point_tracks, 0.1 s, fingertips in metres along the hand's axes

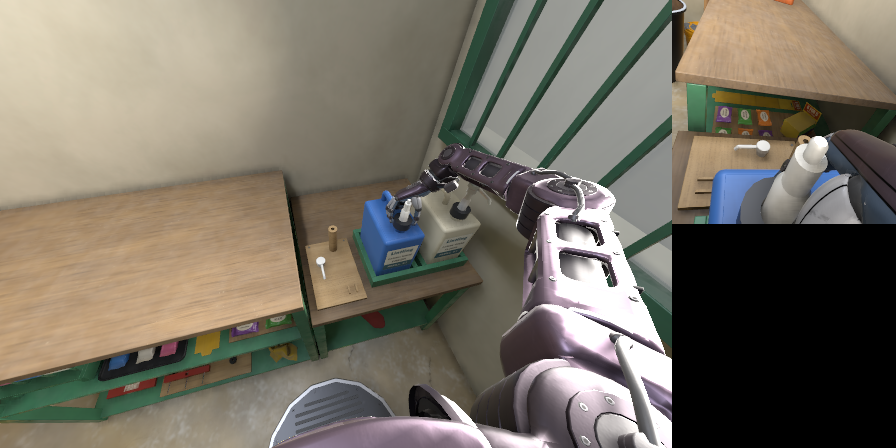R 191 -12 645, -4 89 46, -95 -17 25, 47, tips 13 9 105, 20 68 106, 5 69 106, -8 34 56, -18 32 49. Base. Head -14 49. Camera 734, 0 -66 -75
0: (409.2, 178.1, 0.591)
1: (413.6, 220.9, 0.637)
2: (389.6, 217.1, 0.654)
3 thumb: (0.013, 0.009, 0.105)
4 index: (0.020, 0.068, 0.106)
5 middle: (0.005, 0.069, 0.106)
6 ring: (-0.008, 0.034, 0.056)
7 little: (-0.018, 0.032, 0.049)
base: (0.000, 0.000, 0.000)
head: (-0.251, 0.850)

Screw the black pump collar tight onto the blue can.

0: (409.9, 178.2, 0.591)
1: (410.6, 220.6, 0.638)
2: (392.8, 217.4, 0.652)
3 thumb: (0.014, 0.031, 0.101)
4 index: (0.019, 0.058, 0.104)
5 middle: (0.005, 0.058, 0.103)
6 ring: (-0.008, 0.034, 0.054)
7 little: (-0.017, 0.033, 0.048)
